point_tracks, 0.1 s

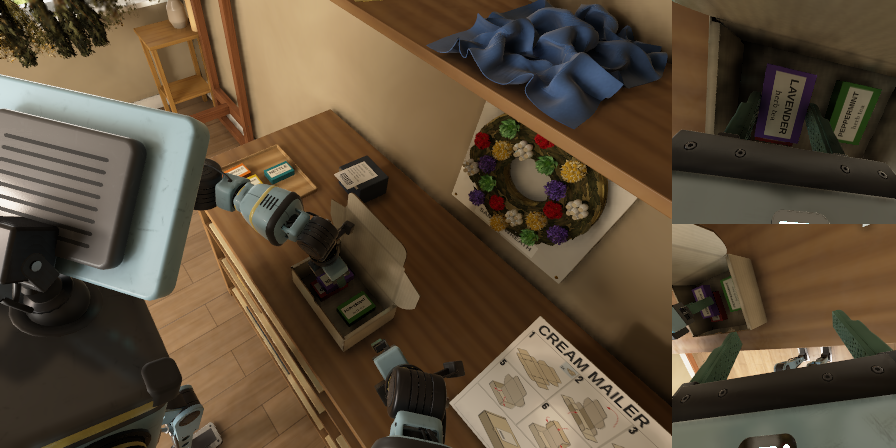R 111 286 766, -1 21 98, 51 84 -17, 110. L -4 131 1039, 17 49 85, 56 66 -50, 54. Base. Camera 946, 3 -62 -78
0: (403.7, 383.5, 0.649)
1: (374.8, 341.7, 0.778)
2: (411.2, 402.9, 0.755)
10: (324.5, 253.7, 0.937)
11: (341.7, 283.8, 1.021)
12: (325.8, 263.2, 1.058)
base: (0.000, 0.000, 0.000)

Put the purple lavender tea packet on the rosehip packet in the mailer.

0: (403.7, 383.6, 0.649)
1: (374.8, 341.8, 0.778)
2: (411.2, 403.0, 0.755)
10: (324.4, 253.6, 0.937)
11: (343.1, 285.7, 1.018)
12: (324.3, 261.3, 1.061)
